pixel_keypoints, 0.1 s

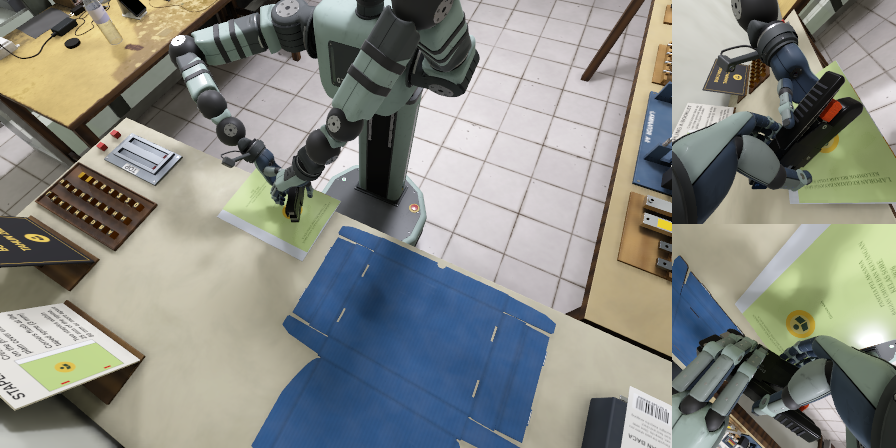R -106 -101 860, 88 39 -26, 3 51 86, 61, tips 13 -1 106, 17 72 106, 3 74 106, -11 75 103. L -99 -73 834, 13 51 85, 99 -2 -13, 55, tips 13 -6 105, 18 -73 105, 3 -74 105, -10 -73 102. Base. Camera 1606, -6 -48 -87

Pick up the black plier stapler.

R420416500456428507460451492t499518501i500487499m500494499r500497500 L447407500472454500446456499t500497500i500504500m500503500r500503500 B500500500
